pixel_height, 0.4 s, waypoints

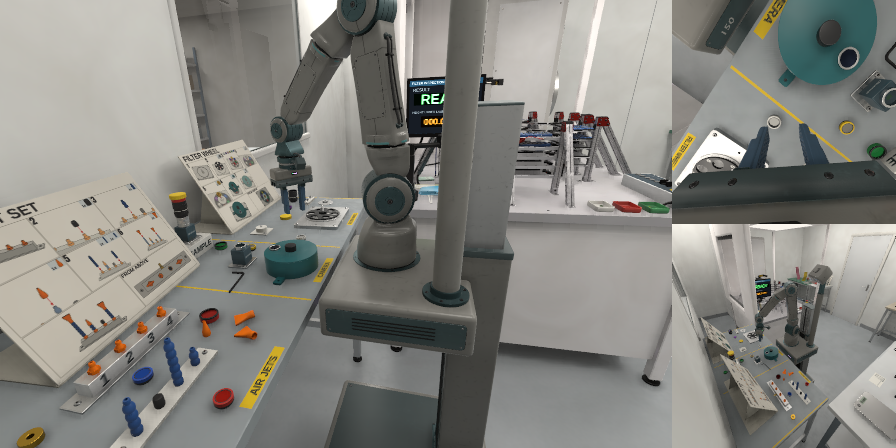R -136 299 938, 1 100 1, -86 1 -51, 38. Base. Camera 420, -2 35 93, 100 5 0

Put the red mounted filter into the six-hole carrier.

R276228113500498501500 B500500500
